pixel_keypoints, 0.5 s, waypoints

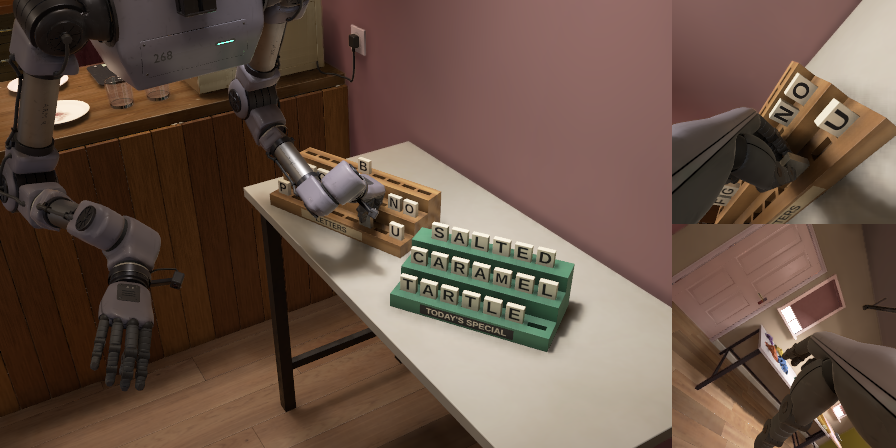R -310 225 1103, -14 99 -9, 37 -3 -93, 96, tips 15 -12 123, 26 105 124, 5 106 125, -16 106 122, -40 102 103. L 73 -22 1769, -11 61 79, -63 57 -53, 9, tips 15 -35 125, 21 -58 126, 5 -59 125, -11 -40 66, -27 -37 59. Base. Camera 965, -4 -85 -52

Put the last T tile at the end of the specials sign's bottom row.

R307604500t500500500 L538417488528471489533465487t501488496i499506498m500505498r500500495l500500497 B500500500
